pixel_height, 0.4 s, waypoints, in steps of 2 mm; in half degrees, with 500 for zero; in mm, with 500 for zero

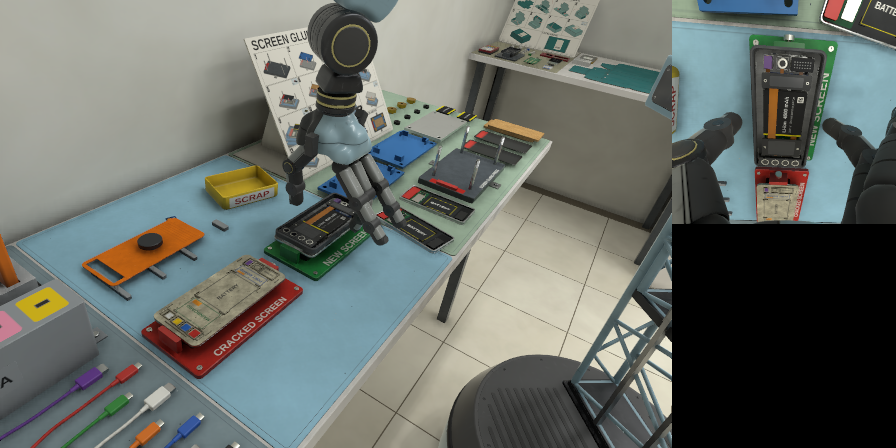R 24 420 669, 1 100 0, 83 -1 -56, 101, tips 0 -65 176, 30 124 158, 0 60 178, -30 122 159. Camera 1285, 5 56 83, 100 -10 0

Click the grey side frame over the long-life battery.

R325205435500500500472t500512500i500501499m500482493r500502498
